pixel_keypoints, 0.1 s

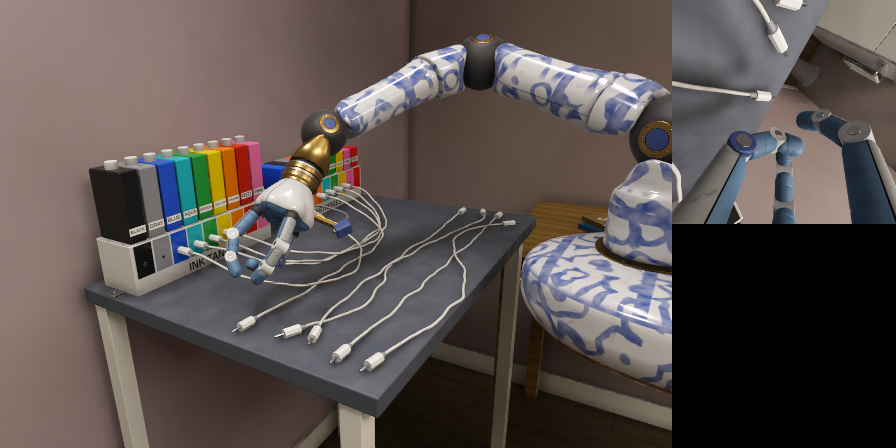R -116 71 693, -39 85 -34, -42 -50 -76, 22, tips 0 12 129, 20 11 147, -20 12 146. Base. Camera 352, -4 -95 -31

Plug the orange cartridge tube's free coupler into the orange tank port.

R453469501424584499410567504t500501498i500500500m500500500 B500500500
